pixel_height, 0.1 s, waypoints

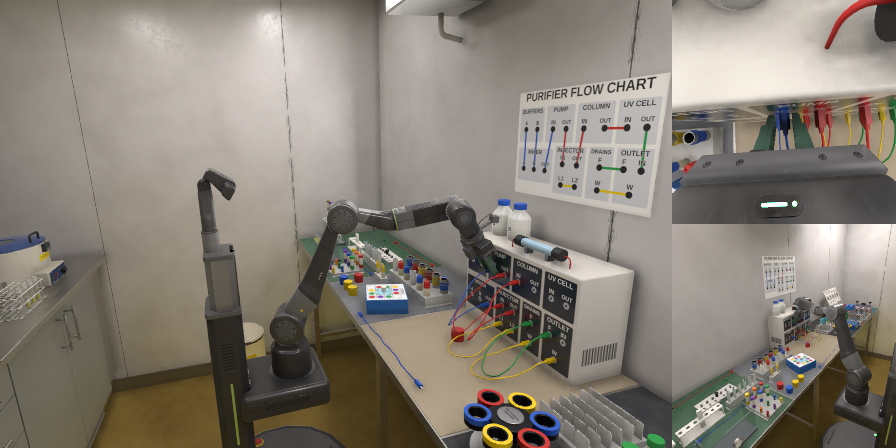R 481 461 1219, 49 86 14, 27 1 -96, 23. Base. Camera 683, -1 23 97, 100 4 0

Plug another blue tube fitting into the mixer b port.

R489267222500500500500 B500500500
